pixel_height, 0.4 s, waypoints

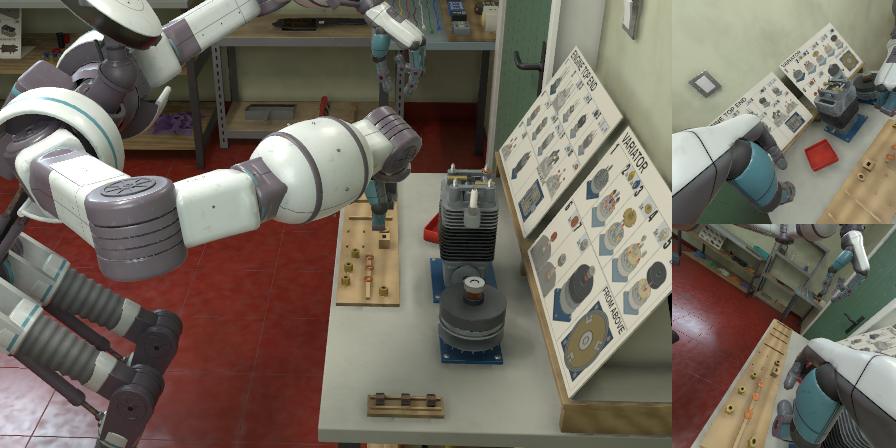R 72 756 1342, 1 100 3, 13 -3 99, 9, tips 24 37 133, 26 79 135, 9 54 93. L 124 611 1666, 0 100 0, -92 0 39, 11, tips 21 -36 153, 23 -80 155, 9 -54 93. Base. Camera 896, -1 49 87, 100 1 0

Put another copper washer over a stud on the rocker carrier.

R374268035501491500500t500500500i500500500m500500500 L398084285500500500499t500500500i500500500m500500500 B500500500
